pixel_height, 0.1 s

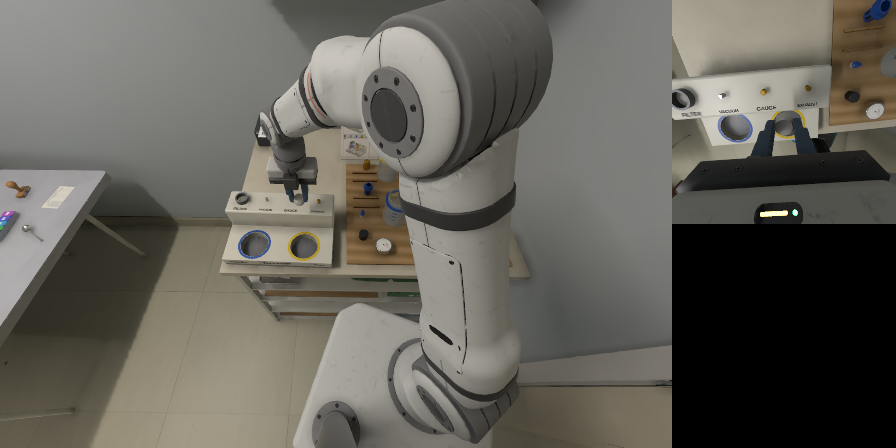R -100 530 426, 1 100 -1, 100 -1 -4, 26. Base. Head 20 57. Camera 717, 0 84 54, 100 0 0

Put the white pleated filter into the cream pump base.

R278191192500500501474 B500500500
